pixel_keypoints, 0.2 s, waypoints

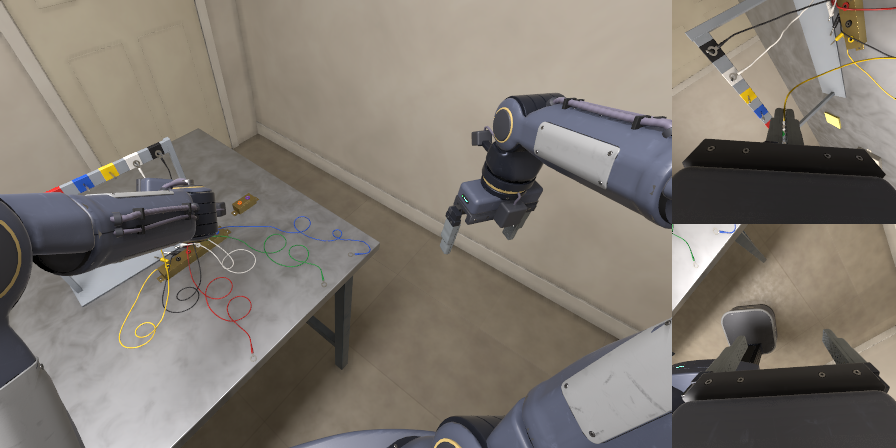R 243 24 614, 0 67 74, 97 -19 18, 110. L -371 -22 666, -74 -3 67, -2 100 3, 4. Camera 1541, 0 -67 -74

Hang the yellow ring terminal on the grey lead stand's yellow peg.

R664441500 L321473528294466519298453525
